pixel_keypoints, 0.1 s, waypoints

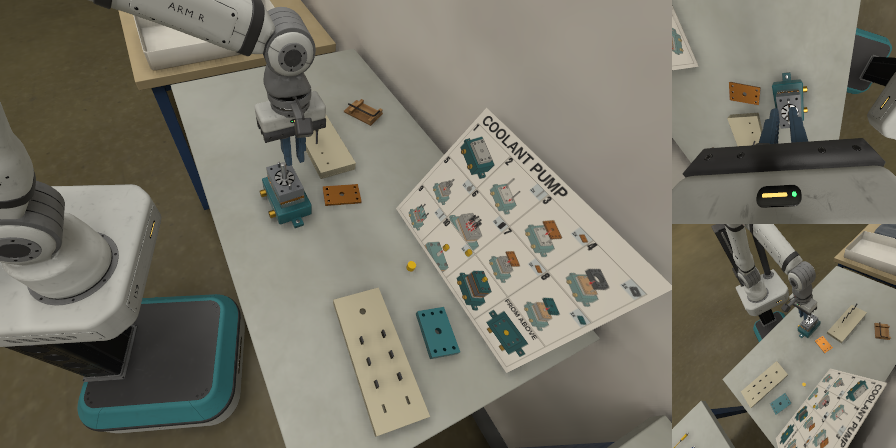R -81 -130 674, -5 55 83, -92 31 -25, 14. Base. Camera 693, 5 -56 -83

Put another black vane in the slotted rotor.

R489401435497466446477475442 B500500500
